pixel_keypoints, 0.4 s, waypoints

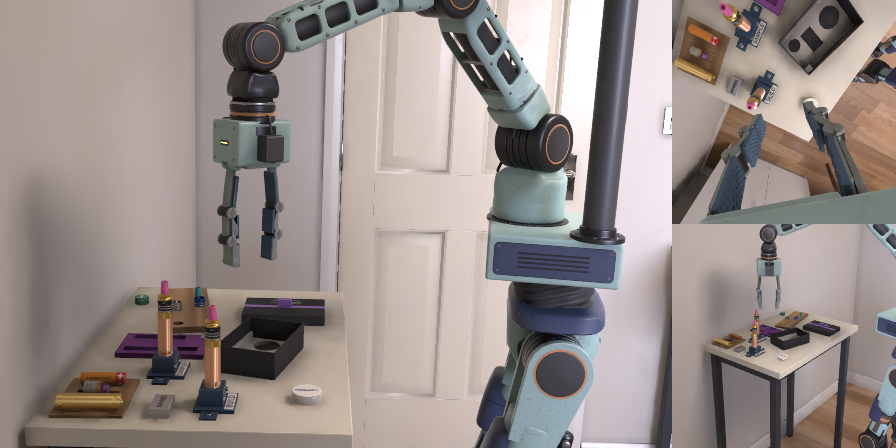R -122 34 1138, -4 98 20, 71 -12 69, 55. Base. Camera 498, 3 -98 -21

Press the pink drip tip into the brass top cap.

R431404512408532512448521512 B501500500
